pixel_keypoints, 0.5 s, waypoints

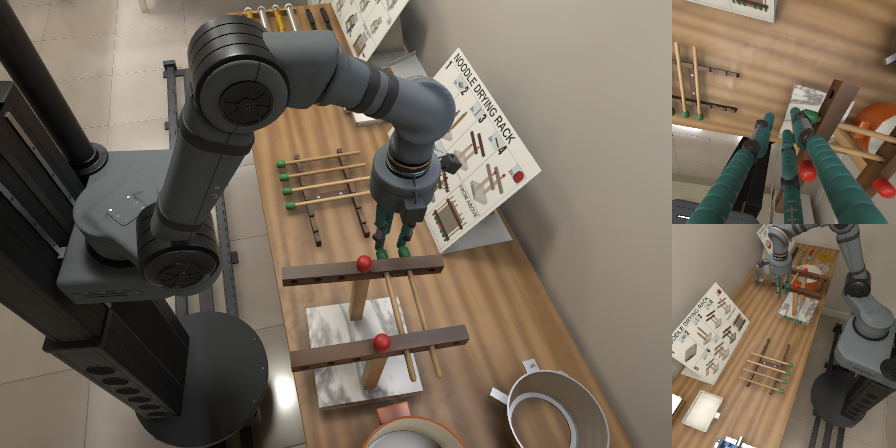R 97 25 802, -3 58 82, 93 32 -19, 31. Base. Camera 900, 3 -58 -82

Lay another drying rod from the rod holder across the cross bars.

R562455503539510502565524502
